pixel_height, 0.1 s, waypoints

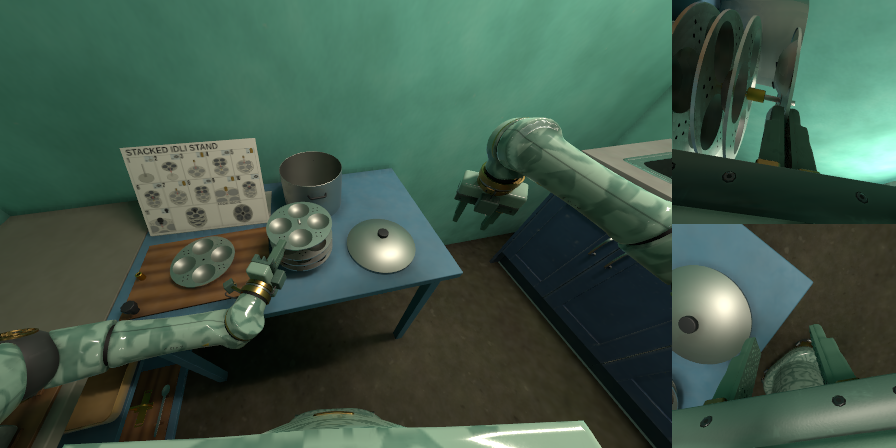R 318 381 367, 10 98 14, 88 -2 -48, 50. L -145 479 366, 25 0 97, -1 -100 0, 3. Base. Head -2 47. Camera 624, 0 73 68, 100 0 0

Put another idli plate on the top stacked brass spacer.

R470219243500499499500 L282247134500500501497 B499501500 E498499
